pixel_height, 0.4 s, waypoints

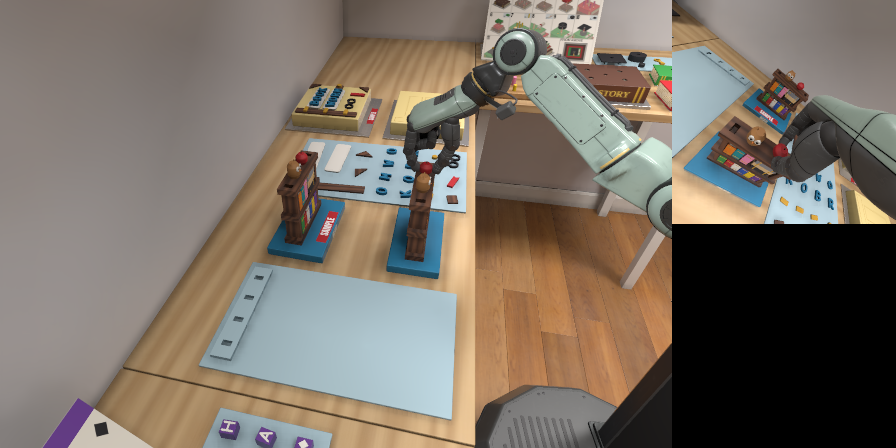R 166 492 740, -2 100 2, -97 -2 25, 10, tips 20 35 148, 21 75 150, 8 53 76, -13 51 68. Camera 690, -2 66 75, 100 3 0

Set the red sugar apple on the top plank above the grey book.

R425166193500500500490t502513497i502488496m500500500r500500500
